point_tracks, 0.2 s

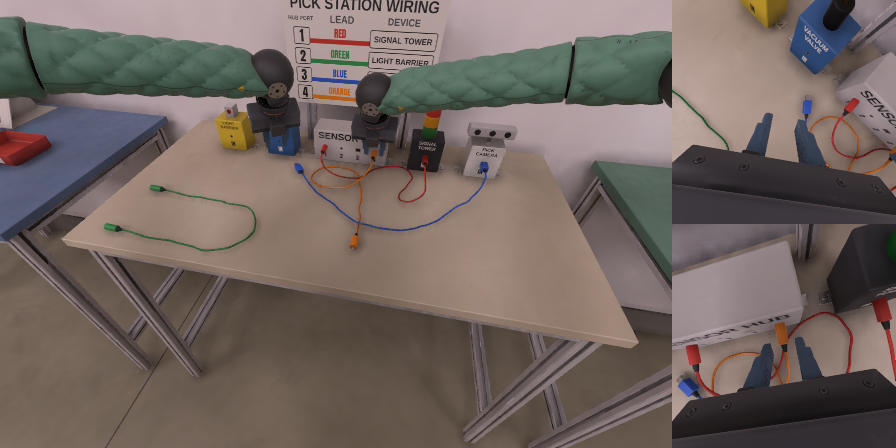R 106 -206 865, 10 36 93, 97 16 -16, 32. L -152 -210 788, -13 37 92, 95 -23 23, 32. Camera 1383, 0 -73 -69
0: (373.8, 120.9, 0.754)
1: (364.0, 148.3, 0.870)
2: (382.3, 150.5, 0.861)
10: (272.5, 106.7, 0.677)
11: (285.3, 138.8, 0.794)
12: (264.8, 142.2, 0.782)

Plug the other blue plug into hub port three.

0: (383.4, 116.4, 0.708)
1: (371.7, 146.0, 0.824)
2: (391.1, 148.3, 0.815)
10: (288.7, 109.8, 0.705)
11: (298.6, 140.3, 0.821)
12: (279.1, 143.6, 0.809)
